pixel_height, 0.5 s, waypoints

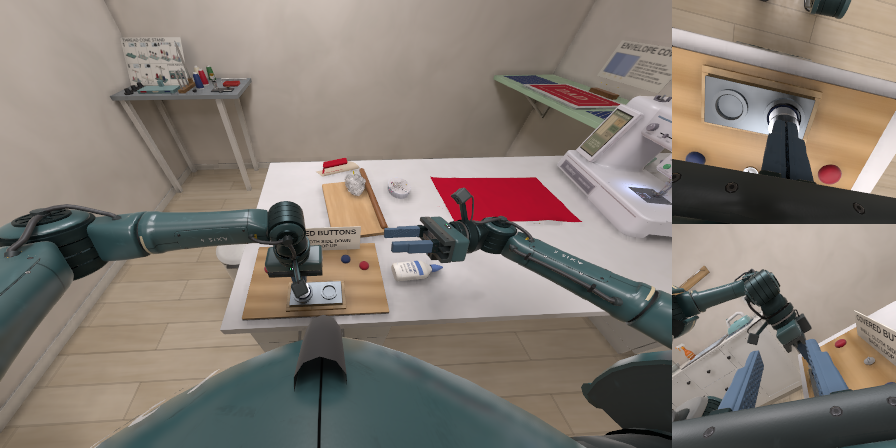R 116 344 294, -100 -1 -6, -6 35 94, 47. L -83 484 272, 1 100 1, -100 1 -4, 1. Base. Camera 557, 0 71 70, 100 0 0

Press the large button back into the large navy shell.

R393239213500500500500 L302288050500500500499 B500500500
